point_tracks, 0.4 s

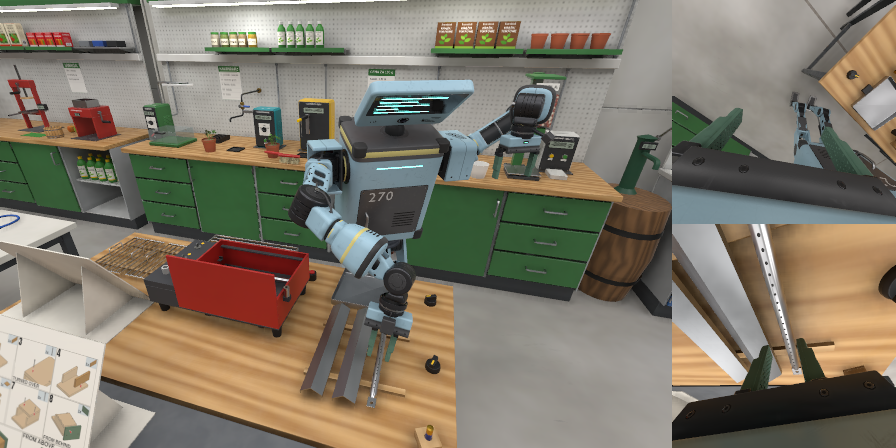R 110 331 873, -22 95 20, 96 25 -15, 35. L 567 -163 1095, 0 89 46, -97 10 -20, 110. Base. Camera 1615, 0 -89 -46
0: (389.8, 309.7, 0.849)
1: (367.5, 348.7, 0.877)
2: (388.6, 355.3, 0.869)
10: (520.5, 134.9, 1.040)
11: (493.3, 173.9, 1.082)
12: (528.4, 171.1, 1.109)
base: (0.000, 0.000, 0.000)

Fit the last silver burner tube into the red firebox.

0: (389.1, 317.4, 0.857)
1: (367.5, 355.9, 0.885)
2: (388.3, 362.4, 0.877)
